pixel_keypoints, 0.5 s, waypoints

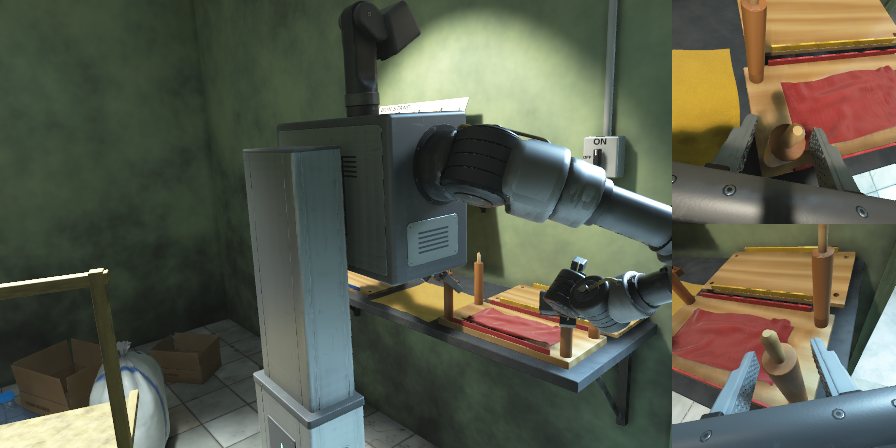R 532 207 1112, 38 35 85, 91 2 -42, 54. L 330 172 1369, 72 62 32, 26 18 -95, 54. Base. Camera 1368, -6 -98 -19

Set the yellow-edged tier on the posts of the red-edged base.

R730577488711596489747599489 L586521491620565491607555491 B500500500
